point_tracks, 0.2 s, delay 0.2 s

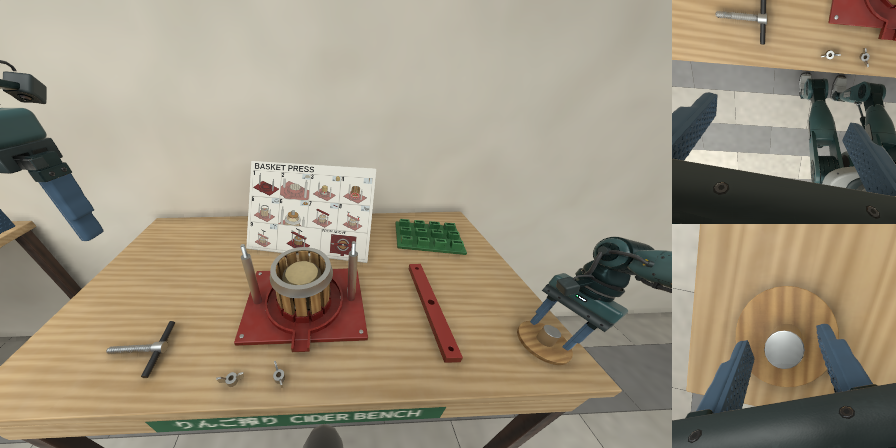R 482 239 542, -24 86 44, -44 -50 74, 56. L -340 1 280, 1 83 55, 99 5 -9, 110. Base. Head -2 34. Camera 549, 0 -83 -56
0: (589.2, 290.2, 0.489)
1: (571.3, 345.1, 0.514)
2: (533.7, 316.8, 0.570)
10: (-53.4, 110.7, 0.214)
11: (90.4, 227.1, 0.274)
12: (-9.1, 221.2, 0.286)
base: (0.000, 0.000, 0.000)
head: (-0.042, 0.594)

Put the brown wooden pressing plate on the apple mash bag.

0: (586.4, 294.1, 0.494)
1: (568.8, 348.2, 0.519)
2: (531.8, 319.8, 0.576)
10: (-53.6, 110.7, 0.214)
11: (90.3, 227.1, 0.274)
12: (-9.3, 221.3, 0.286)
head: (-0.043, 0.594)
